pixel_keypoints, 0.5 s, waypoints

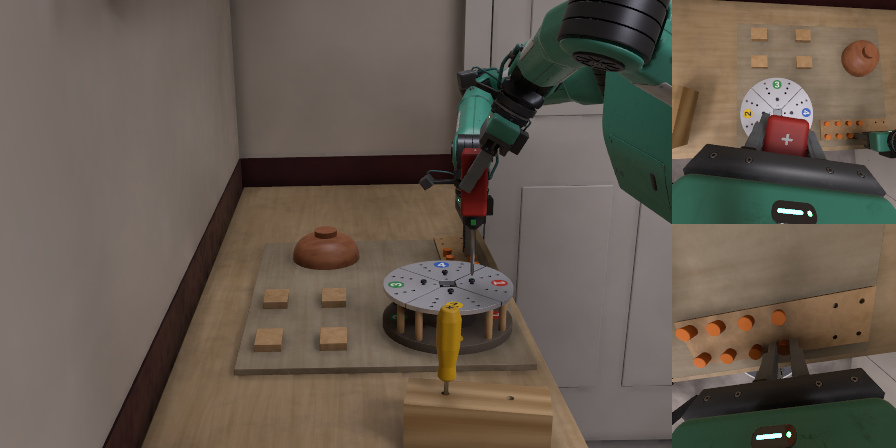R 278 52 1685, 2 95 32, 0 -32 95, 17. L 218 -73 1324, -46 81 36, 19 -31 93, 42. Base. Camera 635, -2 -95 -32

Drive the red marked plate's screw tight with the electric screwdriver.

R634454500632538505630533495 L670352503632437499631450507 B500500500
